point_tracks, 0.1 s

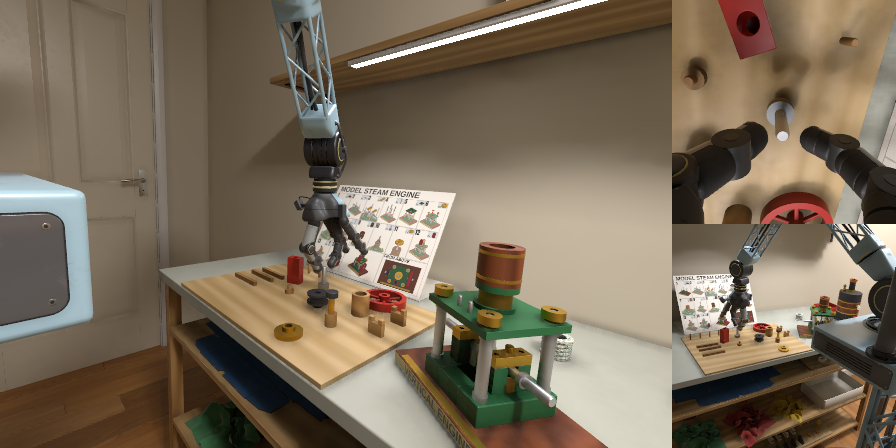R -28 95 827, -1 98 19, 68 -13 72, 25, tips 0 -25 176, 30 116 165, 0 23 178, -30 123 159. Camera 1096, 5 -99 -15
0: (323.9, 213.9, 0.804)
1: (317.4, 262.7, 0.810)
2: (329.9, 258.8, 0.843)
3: (0.000, -0.025, 0.176)
4: (0.030, 0.116, 0.165)
5: (0.000, 0.023, 0.178)
6: (-0.030, 0.123, 0.159)

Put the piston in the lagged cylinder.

0: (323.6, 218.4, 0.806)
1: (317.1, 267.1, 0.812)
2: (329.7, 263.0, 0.845)
3: (0.000, -0.026, 0.175)
4: (0.030, 0.121, 0.160)
5: (0.000, 0.024, 0.178)
6: (-0.030, 0.125, 0.156)
